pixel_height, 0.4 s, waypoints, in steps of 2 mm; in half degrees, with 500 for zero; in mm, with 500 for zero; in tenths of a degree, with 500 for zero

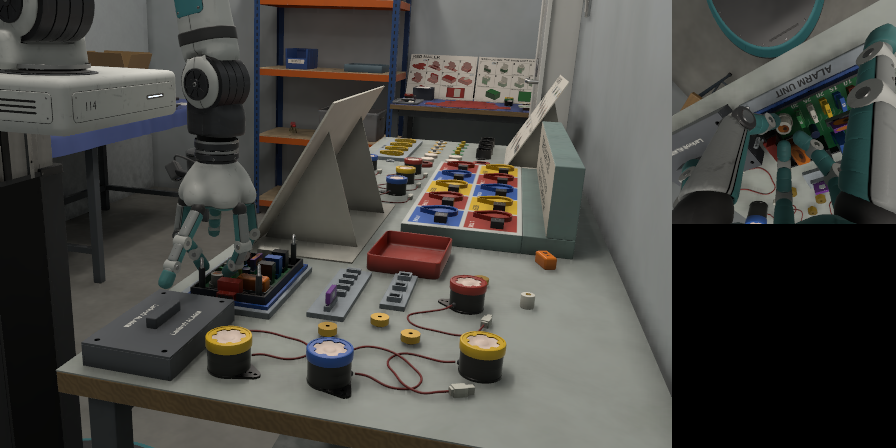R -155 318 885, 0 100 1, 100 0 -9, 25, tips 0 -21 146, 111 -37 130, 12 16 146, -12 17 146, -113 -37 129. Base. Camera 1168, 1 28 96, 100 -4 0

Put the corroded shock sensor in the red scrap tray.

R217270420500500500493t500504500i501500499m498497500r502497500l500500500
